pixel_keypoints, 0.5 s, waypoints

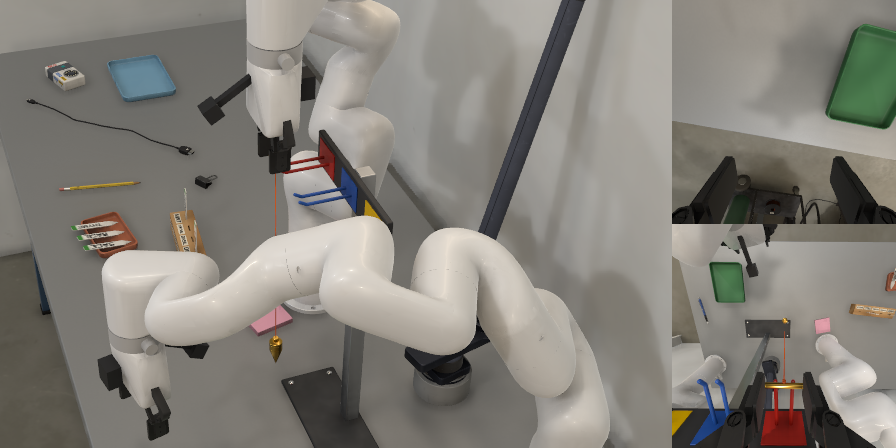R -89 -108 1540, -4 80 60, -38 -56 73, 38. L -287 277 1594, -4 80 60, 56 51 -65, 89. Camera 1352, 4 -80 -60

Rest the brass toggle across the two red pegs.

R458282510463403512451377508 L302687500
